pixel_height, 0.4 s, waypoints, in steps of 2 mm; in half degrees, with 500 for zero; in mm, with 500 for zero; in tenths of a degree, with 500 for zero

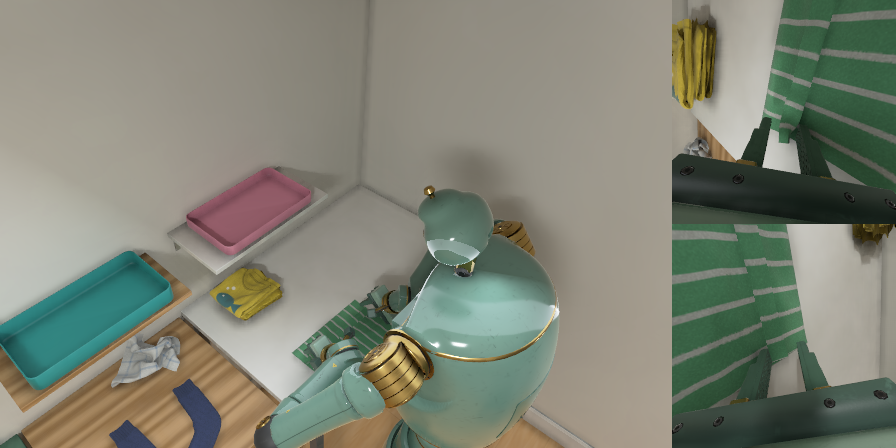R 115 1298 1032, -50 76 43, -55 -65 52, 33. L -56 1297 854, -45 75 48, 54 66 -52, 32. Base. Camera 2106, 1 67 74, 100 -1 0

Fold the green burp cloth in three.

R367307406481502478509 L311355406479498480509 B500500500
